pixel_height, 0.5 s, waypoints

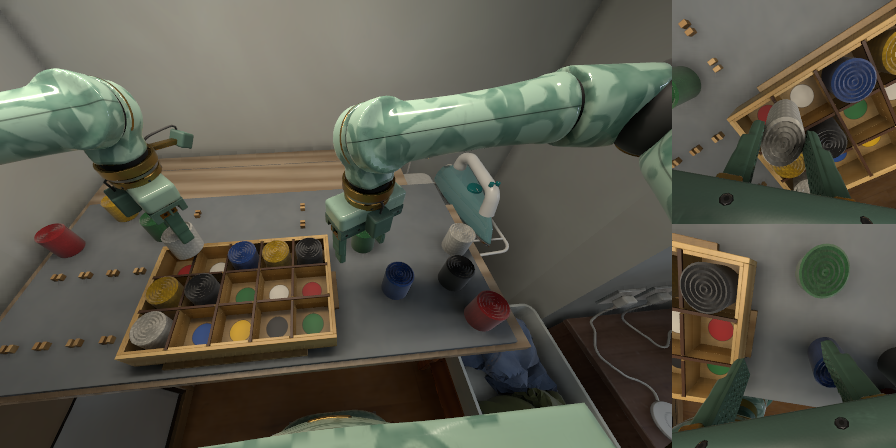R 44 361 257, 0 100 0, 86 0 50, 72. L -280 342 279, -1 100 0, 77 1 -64, 39. Base. Camera 492, 0 76 65, 100 0 0

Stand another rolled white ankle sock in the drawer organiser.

R360244132 L192231151500500499496 B500500500
